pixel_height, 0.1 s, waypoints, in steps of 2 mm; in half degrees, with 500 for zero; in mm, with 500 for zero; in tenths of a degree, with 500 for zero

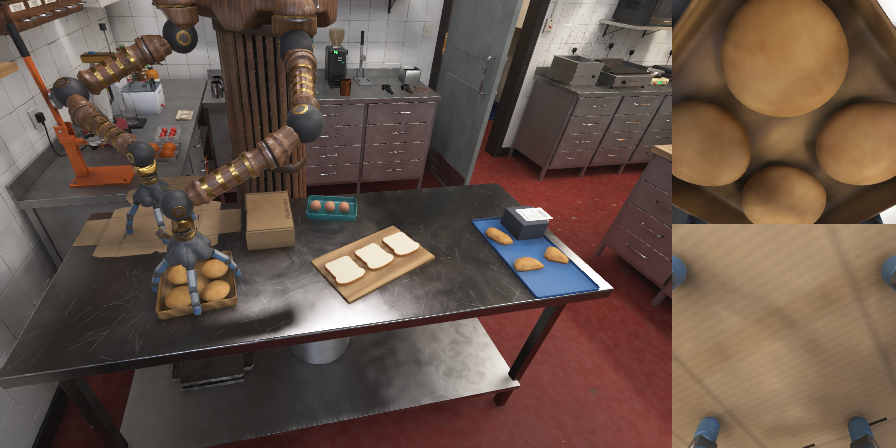R -618 825 1095, 0 100 0, -89 0 -45, 195, tips 0 -110 179, 110 -1 179, 0 110 179, -110 0 179. L -395 821 798, 1 100 0, -30 1 95, 195, tips 0 117 174, 118 1 173, 1 -121 172, -121 1 172. Base. Camera 1723, 2 59 81, 100 -4 0

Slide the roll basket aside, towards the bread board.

R162223447500500500500t500501500i499501500m500500500r500501500 L214281451501500501500t500496501i487498505m499514506r515499506 B500500500
